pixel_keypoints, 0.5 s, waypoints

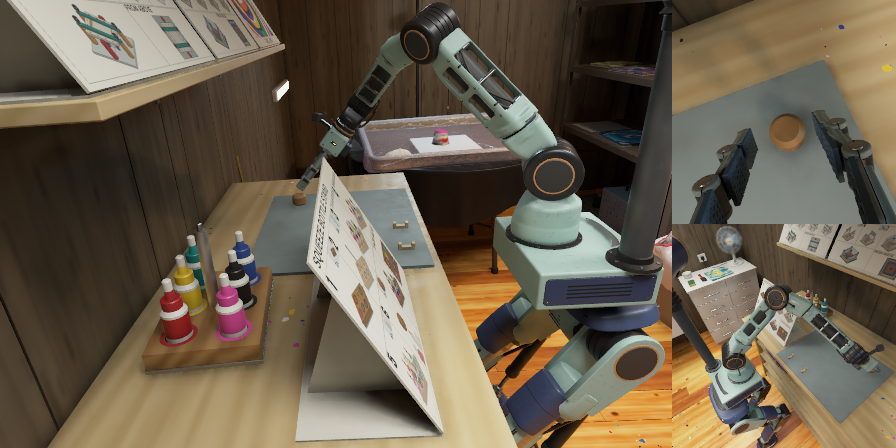R -90 -132 1333, -58 71 39, 12 -41 91, 58. Base. Camera 1342, -7 -91 -40

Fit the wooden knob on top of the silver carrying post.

R488410516463463516467449515 B500500500
